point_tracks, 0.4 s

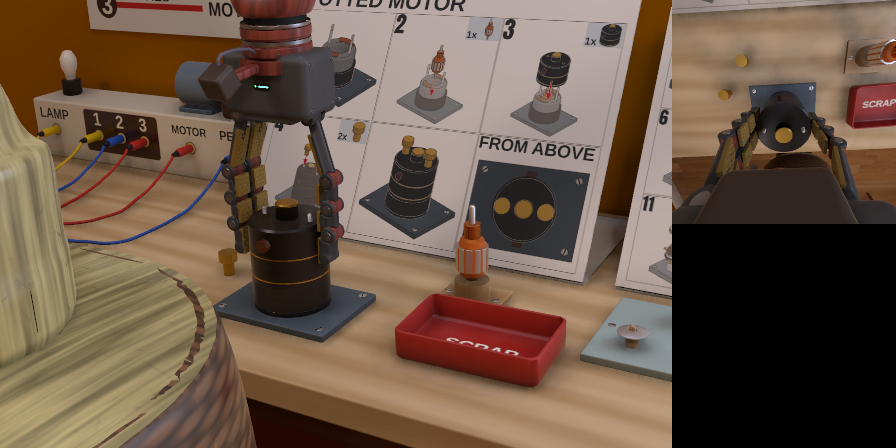R -45 11 912, 4 93 35, 84 15 -51, 74. Camera 411, -5 -93 -36
0: (280.3, 112.2, 0.870)
1: (249.0, 227.1, 0.936)
2: (329.8, 242.9, 0.888)

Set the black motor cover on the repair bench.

0: (277.6, 71.2, 0.857)
1: (250.3, 191.3, 0.921)
2: (323.3, 203.9, 0.877)
